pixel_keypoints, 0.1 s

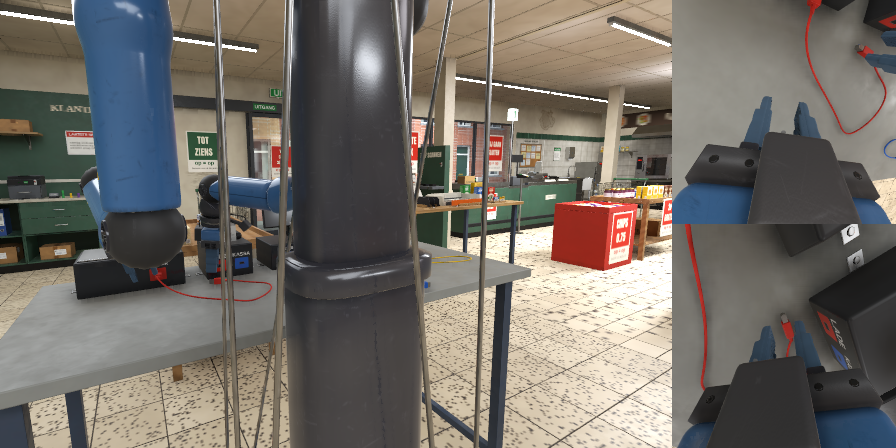R -350 117 1019, -13 94 32, -19 -34 92, 28. L -443 109 829, 6 83 55, 84 -34 43, 32. Base. Camera 320, -1 -99 -15

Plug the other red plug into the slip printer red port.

R376503501375567501377556501 L288505500 B500500500
